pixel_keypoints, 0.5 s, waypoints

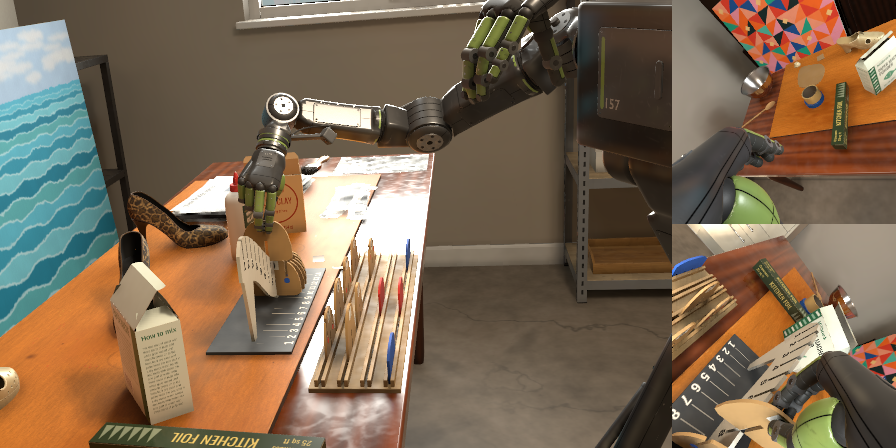R -132 1 1469, -13 96 26, -14 24 -96, 0, tips 15 38 124, 23 53 126, 6 53 125, -10 43 56, -22 42 51. L 204 -161 896, 8 95 31, 92 -19 34, 96, tips 15 12 123, 21 -106 124, 4 -106 125, -13 -107 122, -28 -104 102. Base. Camera 625, -8 -95 -31

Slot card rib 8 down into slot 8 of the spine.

R439436508432526510430531506t502510496i499494498m499495498r500500500l501499501 L675133500 B500500500
